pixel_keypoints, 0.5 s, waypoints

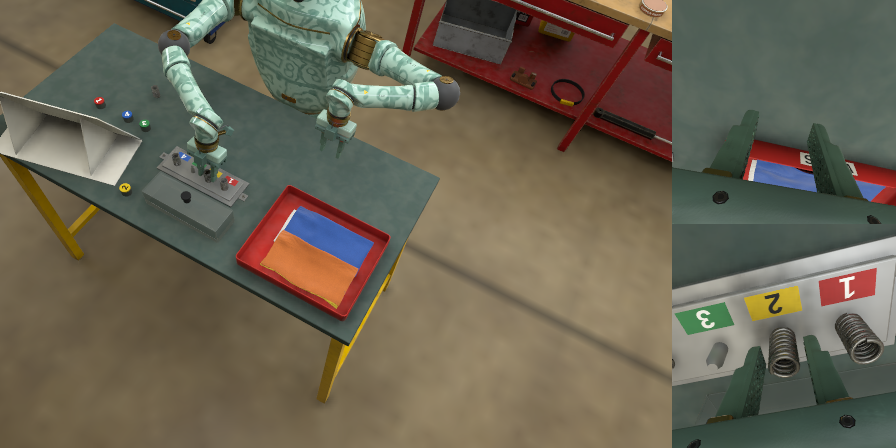R -398 -153 1663, -16 63 76, 88 44 -17, 35. L -16 -227 1651, -17 62 77, 89 43 -16, 44. Base. Camera 2271, 9 -51 -85

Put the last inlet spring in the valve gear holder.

R368363472361403474376415474 L500344500 B500500500
